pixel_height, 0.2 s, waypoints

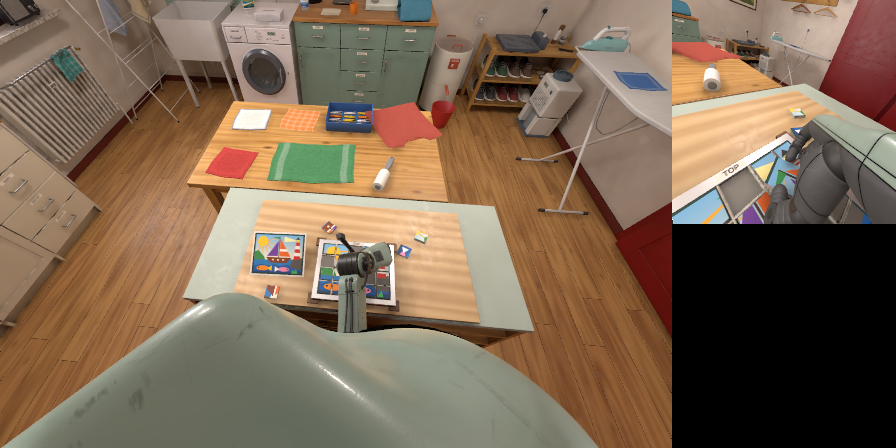R 123 856 443, -13 94 32, 93 0 38, 24, tips 22 26 129, 22 85 131, 8 54 76, -14 51 67. Base. Head 46 55. Camera 912, 0 82 57, 100 0 0

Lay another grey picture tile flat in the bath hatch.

R362251057500525500485t500510497i501489496m500500500r500499501 B500500500 E500500
